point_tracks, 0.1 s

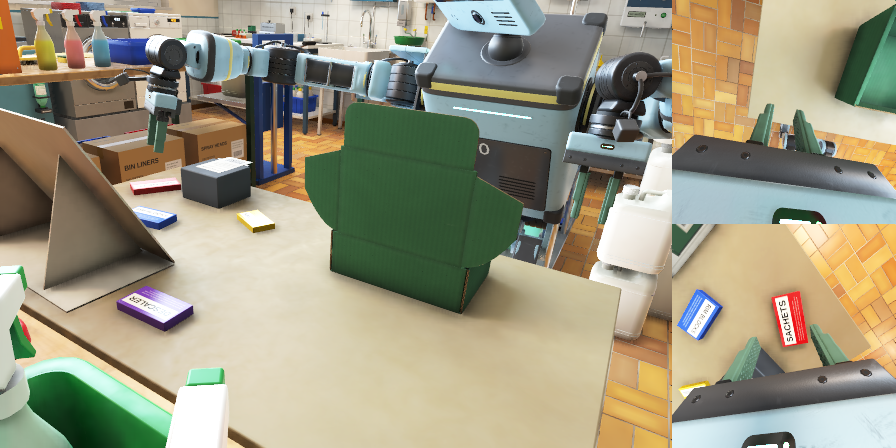R -429 -191 1153, -22 94 27, -50 -35 79, 71. L 404 -17 774, -14 96 25, -84 -25 48, 28. Base. Camera 415, 5 -92 -39
0: (160.6, 91.5, 1.120)
1: (158.4, 146.9, 1.117)
2: (150.4, 138.5, 1.189)
10: (609.8, 136.6, 0.744)
11: (572.4, 208.7, 0.786)
12: (605.5, 215.8, 0.763)
base: (0.000, 0.000, 0.000)

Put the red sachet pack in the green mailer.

0: (160.3, 95.8, 1.125)
1: (158.4, 151.0, 1.122)
2: (150.1, 142.4, 1.193)
10: (609.9, 136.7, 0.744)
11: (572.5, 208.7, 0.786)
12: (605.6, 215.9, 0.763)
